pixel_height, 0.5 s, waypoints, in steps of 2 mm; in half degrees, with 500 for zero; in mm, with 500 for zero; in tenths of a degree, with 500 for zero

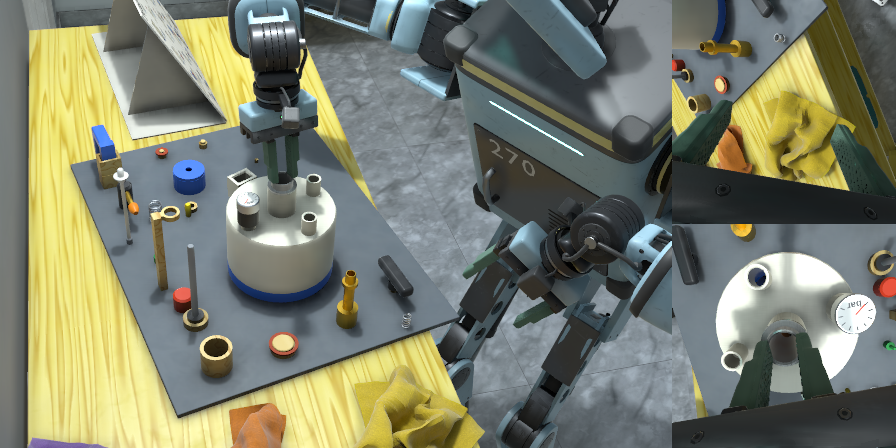R -33 870 1090, 9 98 -16, -87 0 -49, 23. L 277 880 850, -46 85 25, 75 53 -40, 90. Base. Camera 1911, 4 67 74, 100 -6 0

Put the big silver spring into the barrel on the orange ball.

R279161529501502500499 L496294515 B500500500
